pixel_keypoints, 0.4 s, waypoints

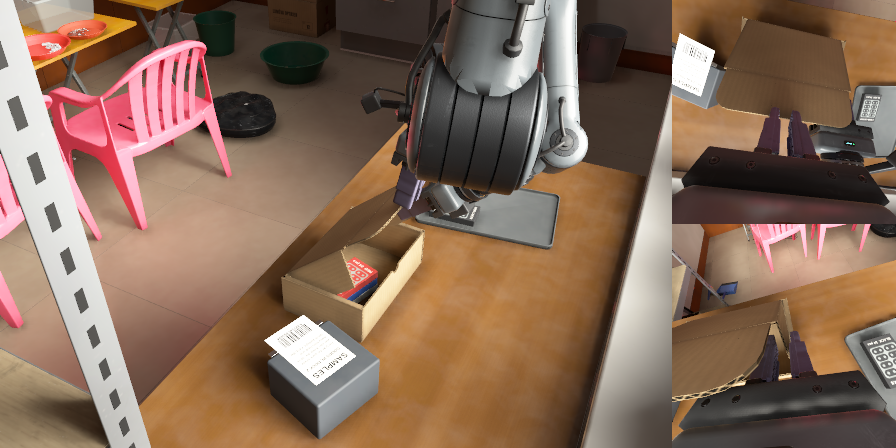R 125 -30 1105, -65 29 70, 53 -49 69, 20. L 108 -45 953, -17 73 67, 51 -52 69, 16. Base. Camera 761, -1 -80 -60

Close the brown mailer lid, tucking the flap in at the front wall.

R629431489569477489581459492 L590358502574447502564464502 B500500500
